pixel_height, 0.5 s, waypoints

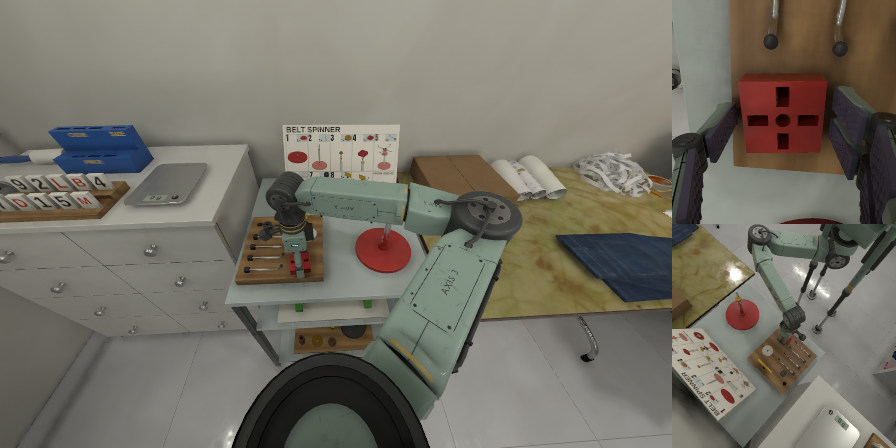R -104 537 380, 0 100 0, -14 0 99, 73. Base. Head -3 45. Camera 586, 0 71 70, 100 0 0

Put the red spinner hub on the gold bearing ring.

R299260049500500500447 B500500500 E501500
